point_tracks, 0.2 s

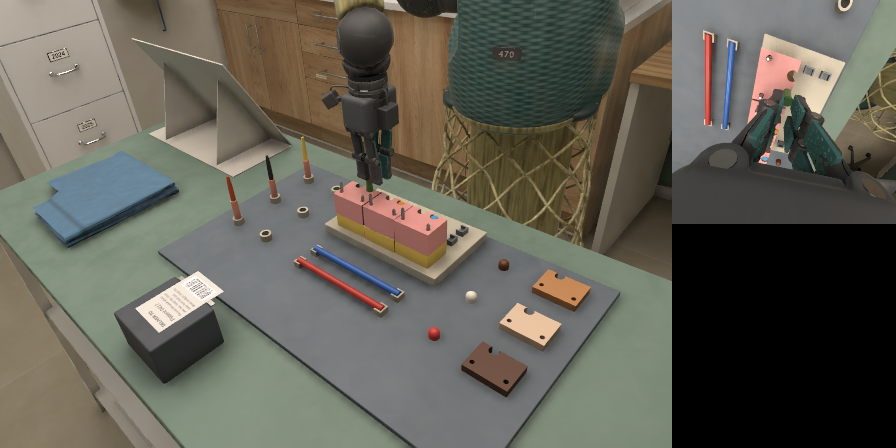R 68 -97 926, 10 81 58, 69 -48 54, 12. Base. Camera 618, -10 -81 -58
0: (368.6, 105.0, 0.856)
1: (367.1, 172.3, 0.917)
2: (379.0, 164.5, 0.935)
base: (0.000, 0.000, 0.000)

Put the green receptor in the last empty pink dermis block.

0: (368.9, 113.0, 0.864)
1: (368.5, 178.5, 0.927)
2: (378.2, 172.1, 0.942)
